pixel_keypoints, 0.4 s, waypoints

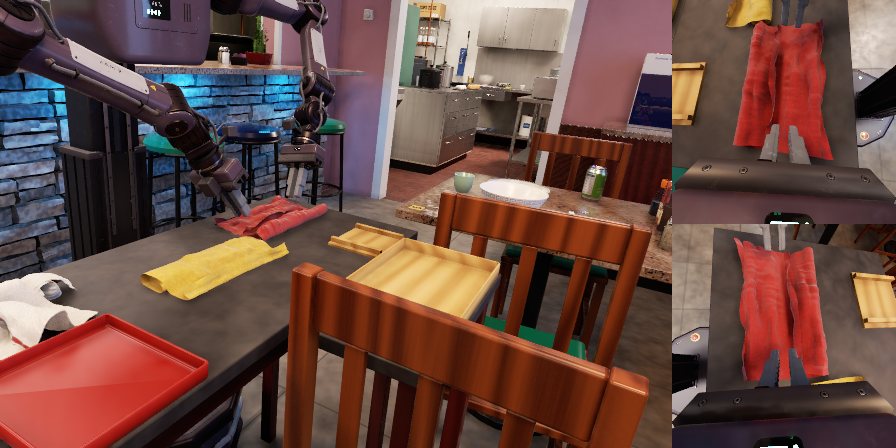R -204 -30 1051, 38 71 59, 85 -1 -53, 13. L -104 -79 1214, -18 96 -21, -85 -5 52, 13. Base. Camera 379, 8 -94 -33

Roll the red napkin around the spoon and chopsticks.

R369405499387466509398470511 L462379513442441517453445518 B500500500
